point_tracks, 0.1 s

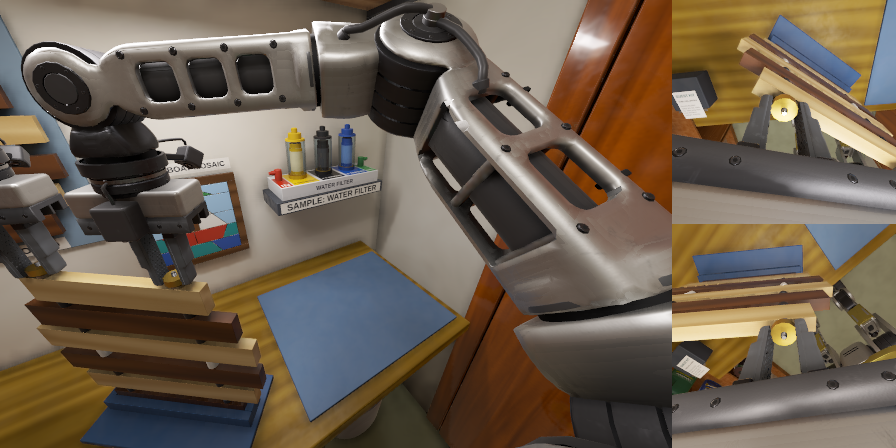R -213 65 304, 0 88 48, 100 -2 4, 25. L -414 57 322, 0 88 48, 97 -11 20, 26. Base. Head -32 29. Camera 579, 0 -88 -48
0: (135.1, 184.9, 0.247)
1: (155.3, 273.0, 0.304)
2: (190.0, 272.0, 0.305)
10: (-28.5, 180.9, 0.264)
11: (56.7, 261.9, 0.326)
12: (15.8, 266.7, 0.317)
base: (0.000, 0.000, 0.000)
head: (-0.560, 0.500)

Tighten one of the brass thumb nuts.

0: (134.8, 185.1, 0.247)
1: (164.8, 272.8, 0.304)
2: (180.4, 272.4, 0.304)
10: (-27.8, 180.8, 0.265)
11: (45.9, 263.0, 0.324)
12: (27.9, 265.1, 0.320)
